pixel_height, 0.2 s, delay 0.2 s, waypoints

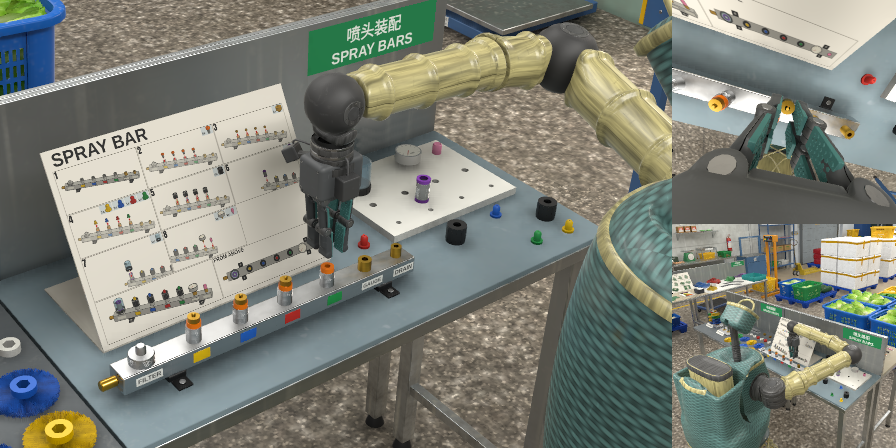R 28 937 1432, 0 100 1, 78 -1 62, 17. Base. Camera 1050, 2 54 84, 100 -4 0

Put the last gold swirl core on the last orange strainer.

R323239115500500500494 B500500500
